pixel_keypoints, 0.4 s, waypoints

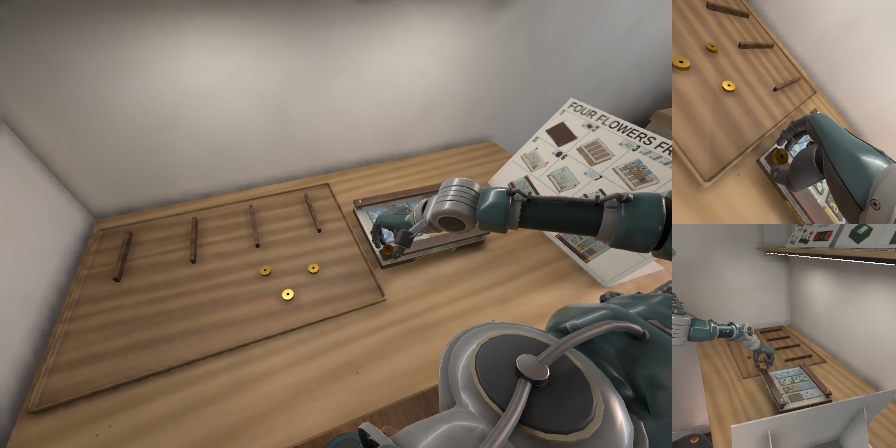R 123 57 625, 1 70 71, -63 -55 55, 31, tips 15 24 124, 24 70 126, 6 70 125, -10 40 66, -21 39 60. Base. Head -38 46. Camera 558, 0 -69 -72

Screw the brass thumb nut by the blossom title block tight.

R559477500563539510539528492t500499500i500500500m500499500r500500500l500500499 B500500500
